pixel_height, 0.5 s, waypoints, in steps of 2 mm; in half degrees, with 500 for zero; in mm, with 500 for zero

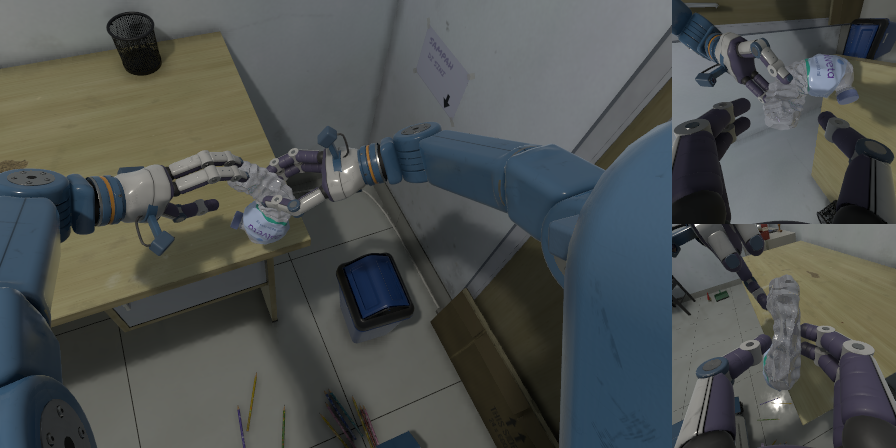R -49 582 423, -91 40 -4, -1 9 100, 29, tips 0 -22 145, 12 24 146, -12 24 146. L -119 544 393, 74 45 50, -49 87 -7, 76, tips 0 47 145, 12 -45 147, -12 -47 147. Camera 1500, 7 85 53, 100 -9 0

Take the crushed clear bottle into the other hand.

R291151489515467515485t500510497i500493498m500491498 L210178479550541522498t500499500i500499499m500501500
